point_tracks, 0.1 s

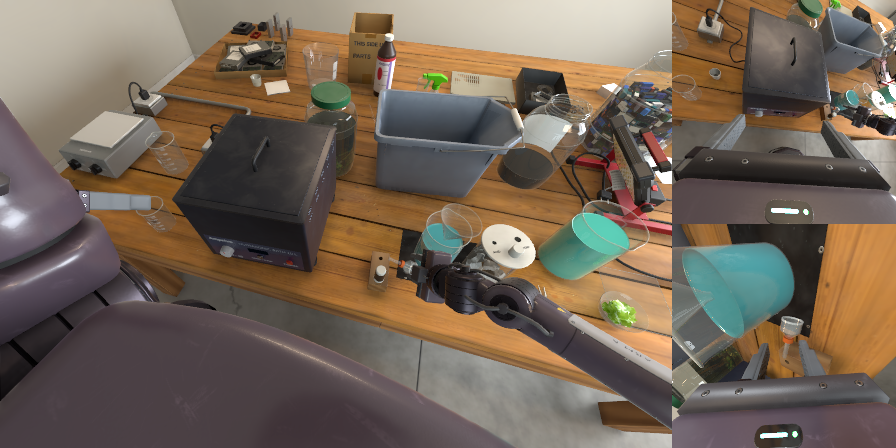R 202 109 711, -17 -7 98, -15 99 4, 42. L -324 -34 402, 40 -3 92, 92 7 -40, 110. Base. Camera 728, 0 -57 -82
0: (438.2, 277.5, 0.593)
1: (415.2, 253.5, 0.710)
2: (411.4, 277.1, 0.713)
10: (-15.4, 195.1, 0.292)
11: (141.5, 201.6, 0.376)
12: (88.2, 198.5, 0.428)
base: (0.000, 0.000, 0.000)

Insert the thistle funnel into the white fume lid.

0: (438.0, 280.8, 0.605)
1: (416.7, 256.3, 0.721)
2: (409.5, 278.8, 0.723)
10: (-15.5, 195.1, 0.292)
11: (141.4, 201.7, 0.377)
12: (88.1, 198.5, 0.428)
